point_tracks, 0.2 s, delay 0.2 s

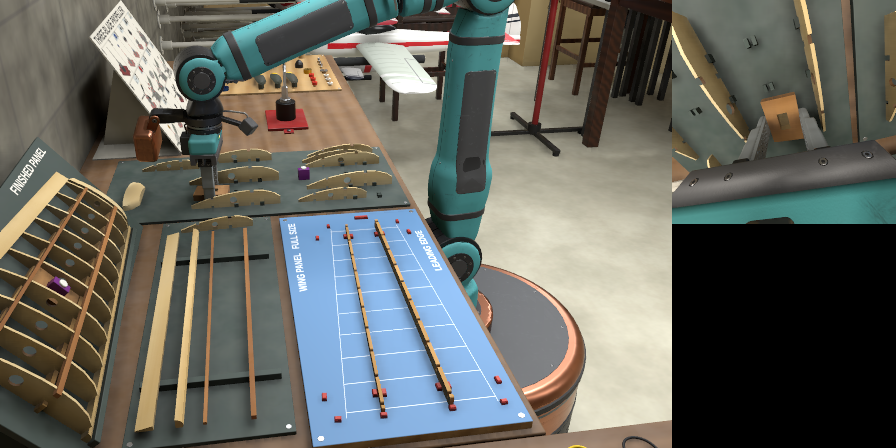R -239 -67 1207, 0 87 48, 6 48 -87, 40. Camera 538, 0 -87 -49
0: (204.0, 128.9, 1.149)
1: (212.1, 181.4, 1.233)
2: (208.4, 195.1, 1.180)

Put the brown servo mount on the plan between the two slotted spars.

0: (202.1, 106.3, 1.126)
1: (210.1, 162.4, 1.206)
2: (206.8, 173.3, 1.162)
